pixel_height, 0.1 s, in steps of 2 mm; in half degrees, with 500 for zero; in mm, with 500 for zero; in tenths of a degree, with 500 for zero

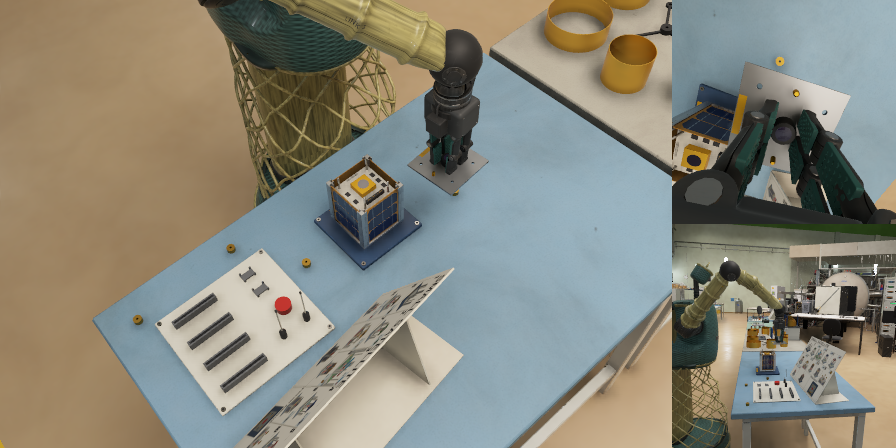R 127 973 816, 2 100 0, 70 -1 -71, 24. Base. Camera 2056, -7 82 57, 100 8 0

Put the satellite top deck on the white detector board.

R414149549501504501476 B500500500
